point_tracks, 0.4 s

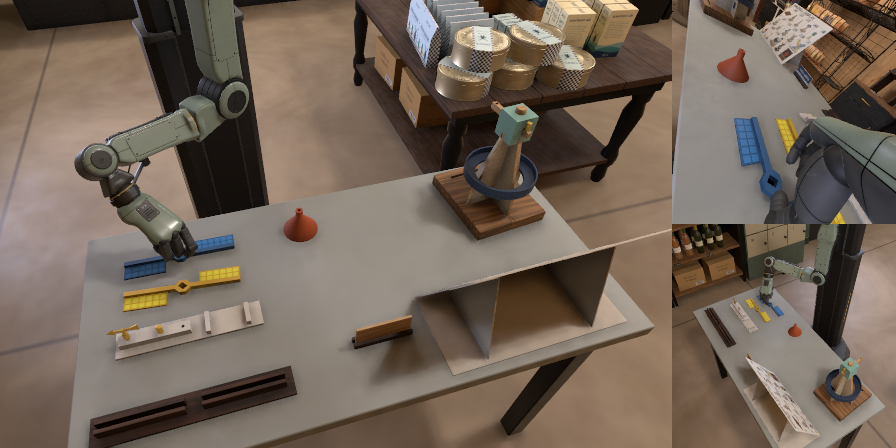R -382 62 1085, -1 67 74, 86 38 -34, 27, tips 22 24 129, 22 88 130, 7 53 89, -13 48 80. Camera 876, 0 -68 -74
0: (160.2, 214.3, 0.996)
1: (167.0, 245.1, 1.093)
2: (181.6, 253.0, 1.077)
3: (0.022, 0.024, 0.129)
4: (0.022, 0.088, 0.130)
5: (0.007, 0.053, 0.089)
6: (-0.013, 0.048, 0.080)

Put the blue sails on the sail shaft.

0: (164.5, 224.6, 1.021)
1: (170.8, 253.8, 1.118)
2: (185.0, 261.6, 1.102)
5: (0.008, 0.053, 0.089)
